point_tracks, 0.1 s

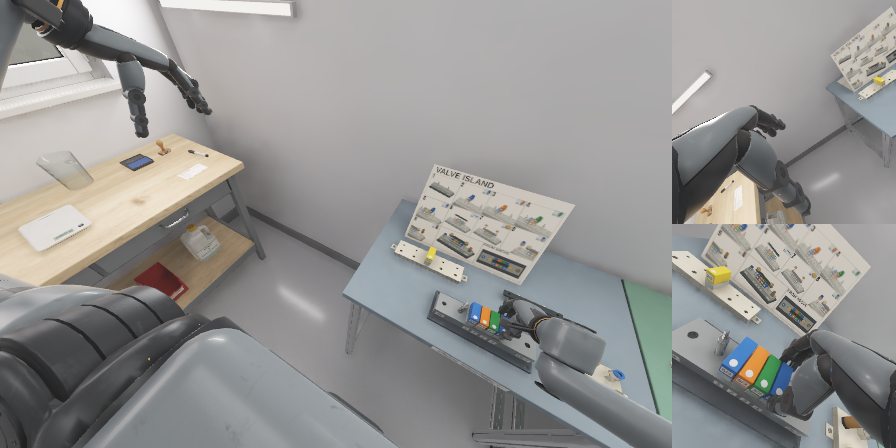R 463 276 614, -2 68 73, 52 -62 59, 49, tips 17 14 124, 27 80 125, 6 80 124, -14 43 56. L -295 -195 408, 0 68 73, -51 63 -58, 96, tips 17 13 122, 29 -106 123, 6 -107 125, -18 -107 121. Base. Camera 720, 0 -68 -73
0: (533.0, 305.6, 0.527)
1: (503.0, 335.3, 0.594)
2: (505.0, 312.9, 0.635)
3: (0.017, 0.014, 0.124)
4: (0.027, 0.080, 0.125)
5: (0.006, 0.080, 0.124)
6: (-0.014, 0.043, 0.056)
10: (128.5, 29.7, 0.320)
11: (140.7, 128.4, 0.375)
12: (200.4, 105.7, 0.442)
13: (0.017, 0.013, 0.122)
14: (0.029, -0.106, 0.123)
15: (0.006, -0.107, 0.125)
16: (-0.018, -0.107, 0.121)
base: (0.000, 0.000, 0.000)

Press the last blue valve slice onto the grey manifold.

0: (533.0, 305.7, 0.527)
1: (503.2, 332.8, 0.598)
2: (504.8, 315.1, 0.630)
3: (0.022, 0.053, 0.111)
4: (0.025, 0.059, 0.121)
5: (0.006, 0.060, 0.119)
6: (-0.013, 0.043, 0.056)
10: (128.2, 29.6, 0.320)
11: (140.6, 128.3, 0.374)
12: (200.3, 105.7, 0.442)
